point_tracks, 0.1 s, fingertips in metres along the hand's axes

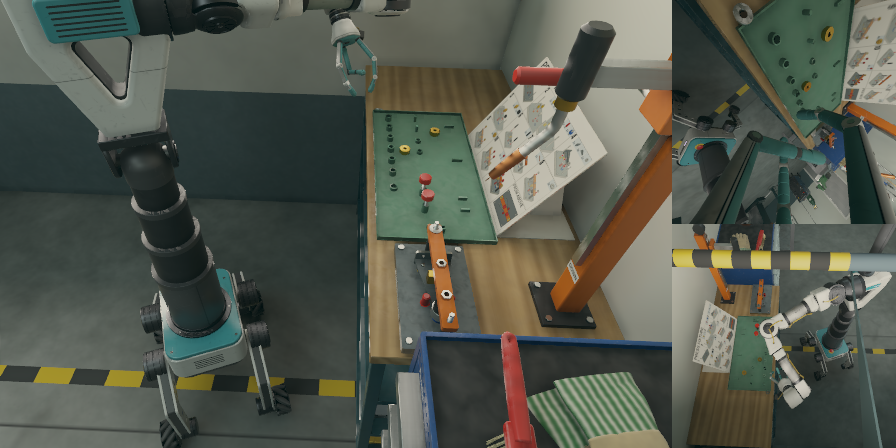R 71 -388 1298, 27 96 9, 31 0 -95, 61, tips 0 53 154, 26 14 200, -25 14 200. Base. Camera 1583, 2 -69 -72
0: (348.0, 50.0, 1.287)
1: (354.2, 94.4, 1.337)
2: (364.2, 86.6, 1.259)
3 thumb: (0.000, 0.053, 0.154)
4 index: (0.026, 0.014, 0.200)
5 middle: (-0.025, 0.014, 0.200)
base: (0.000, 0.000, 0.000)

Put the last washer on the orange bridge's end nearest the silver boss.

0: (348.2, 50.0, 1.286)
1: (354.3, 94.5, 1.336)
2: (364.4, 86.8, 1.259)
5 middle: (-0.026, 0.014, 0.200)
base: (0.000, 0.000, 0.044)
